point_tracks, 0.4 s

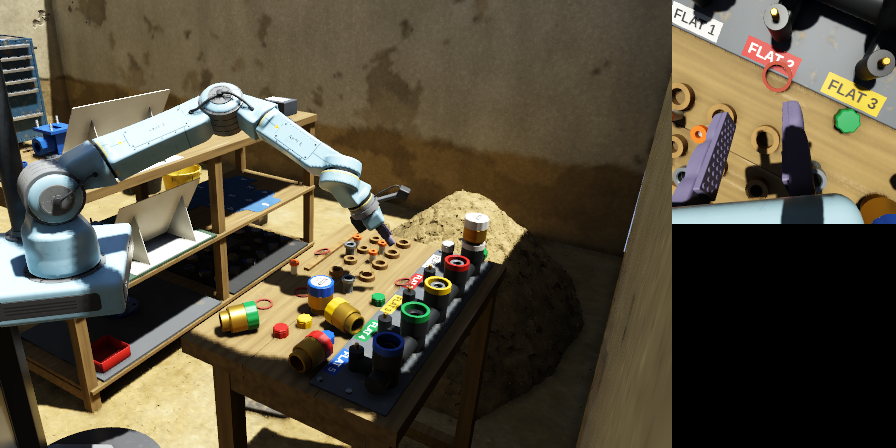R 121 35 1259, 58 73 38, 8 41 -91, 39. Base. Camera 674, 3 -91 -41
0: (358.5, 199.4, 1.214)
1: (385.9, 233.1, 1.286)
2: (390.2, 244.2, 1.233)
base: (0.000, 0.000, 0.000)

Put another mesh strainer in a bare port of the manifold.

0: (336.5, 194.1, 1.296)
1: (361.7, 226.8, 1.369)
2: (365.1, 237.1, 1.316)
